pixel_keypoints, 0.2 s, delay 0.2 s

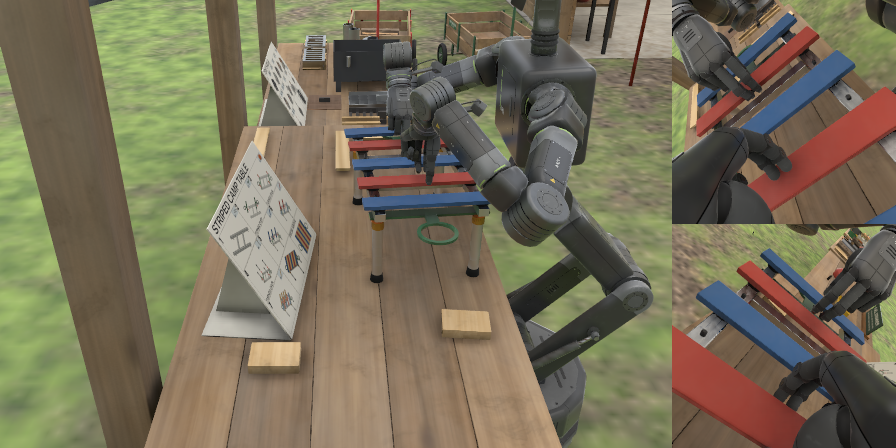R 183 -211 1731, 0 88 47, 9 47 -88, 40, tips 15 18 124, 24 73 125, 6 73 125, -10 42 56, -22 42 51. L 202 -116 1516, 2 91 42, 8 41 -91, 58, tips 15 -10 124, 24 -83 125, 6 -84 125, -10 -40 66, -22 -39 60. Base. Camera 1717, -1 -86 -51

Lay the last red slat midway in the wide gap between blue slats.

R572310501567371503572385499t500499500i500501500m500501500r500500500l500500500 L590345500592432498585412502t500500500i500500500m500500500r500500500l500500500 B500500500
